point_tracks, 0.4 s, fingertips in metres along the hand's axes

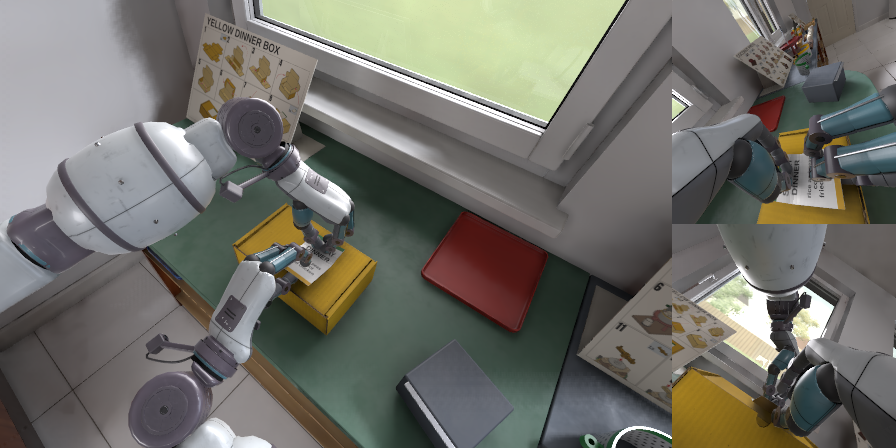R -75 74 549, 50 -21 84, 30 -87 -39, 23, tips 22 33 154, 30 76 155, 6 76 154. L -27 35 607, -5 65 76, -99 -14 5, 0, tips 22 -50 152, 30 -67 153, 6 -67 153. Base. Camera 1347, 6 -65 -76
0: (239.3, 293.1, 0.448)
1: (288.8, 275.9, 0.557)
2: (294.8, 255.7, 0.540)
3 thumb: (0.022, 0.033, 0.154)
4 index: (0.030, 0.076, 0.155)
5 middle: (0.006, 0.076, 0.154)
10: (322.6, 196.9, 0.516)
11: (315.9, 240.6, 0.608)
12: (326.2, 242.1, 0.607)
13 thumb: (0.022, -0.050, 0.152)
14 index: (0.030, -0.067, 0.153)
15 middle: (0.006, -0.067, 0.153)
base: (0.000, 0.000, 0.000)

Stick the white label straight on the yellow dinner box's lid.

0: (240.1, 294.8, 0.453)
1: (290.4, 273.2, 0.560)
2: (295.2, 255.6, 0.543)
3 thumb: (0.020, 0.037, 0.153)
10: (322.7, 196.6, 0.518)
11: (316.1, 240.2, 0.610)
12: (326.4, 241.7, 0.609)
14 index: (0.030, -0.067, 0.154)
15 middle: (0.006, -0.068, 0.154)
